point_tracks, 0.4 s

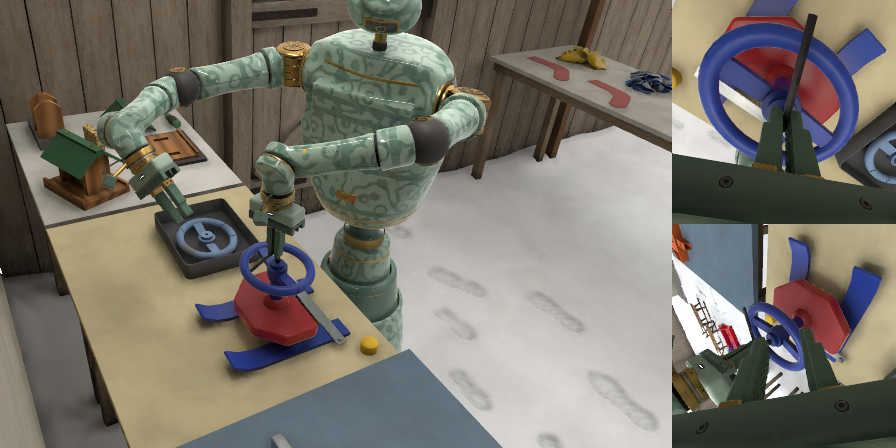R -324 -20 1256, 56 82 13, -66 35 67, 30. L -130 57 1288, -9 83 55, -85 -35 39, 5. Base. Camera 1788, 8 -83 -55
0: (145.7, 165.9, 1.241)
1: (186.2, 209.0, 1.239)
2: (174.6, 217.6, 1.272)
10: (276.3, 202.2, 1.221)
11: (269.7, 247.3, 1.293)
12: (279.1, 251.7, 1.283)
base: (0.000, 0.000, 0.000)

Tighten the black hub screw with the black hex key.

0: (145.7, 165.9, 1.240)
1: (186.2, 208.9, 1.239)
2: (174.6, 217.6, 1.272)
10: (275.3, 202.2, 1.224)
11: (264.8, 242.2, 1.310)
12: (282.7, 257.0, 1.271)
